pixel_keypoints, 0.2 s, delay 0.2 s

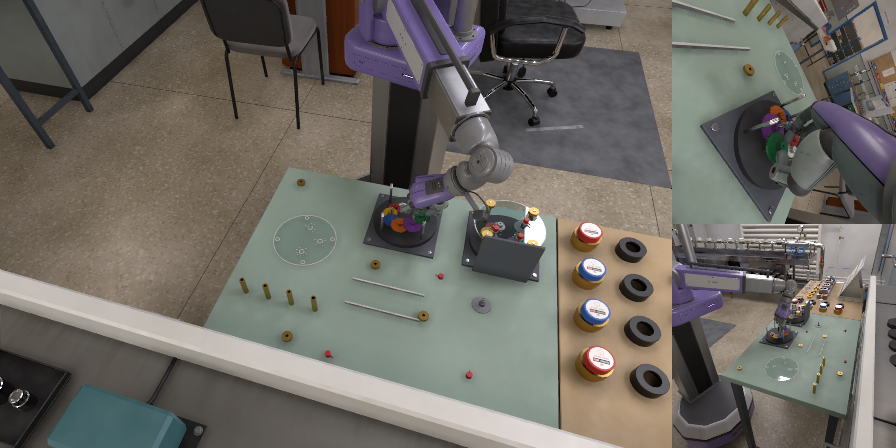R 203 -24 1043, 5 39 92, -100 0 5, 0, tips 18 33 105, 19 61 104, 7 33 77, -8 30 70, -18 31 62. Base. Camera 852, -4 -63 -77

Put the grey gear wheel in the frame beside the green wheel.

R598438430594480435585480435t500501499i500500500m499502509r500501504l500502505
